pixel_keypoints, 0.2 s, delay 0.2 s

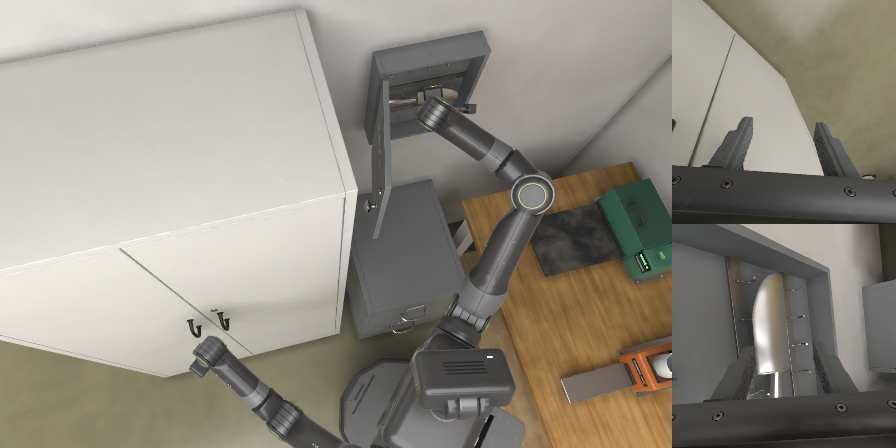R 272 -330 1380, 17 -32 93, 16 94 30, 56. L -398 424 1529, -29 39 88, -54 69 -48, 60. Camera 1938, 1 -36 -93

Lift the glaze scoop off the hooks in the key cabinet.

R594318541592292538595332537 L373696500
